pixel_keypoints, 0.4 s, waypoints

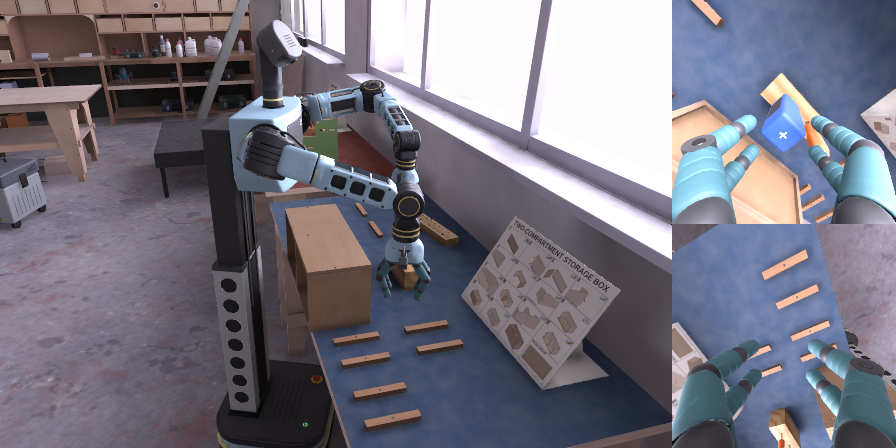R 152 149 1125, 1 90 43, -99 -6 15, 50, tips 19 -34 131, 19 33 131, -19 33 131, -19 -33 131. L 221 -59 1623, 0 90 43, 86 22 -46, 56, tips 18 36 131, 19 -36 131, -19 -36 131, -19 36 131. Base. Camera 1735, -1 -90 -43

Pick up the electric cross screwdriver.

R568526500582597500549593501t500500500i500500500m500500500r500499500 L566458524573510525555503521t500500500i500500500m500499500r500500500 B500500500
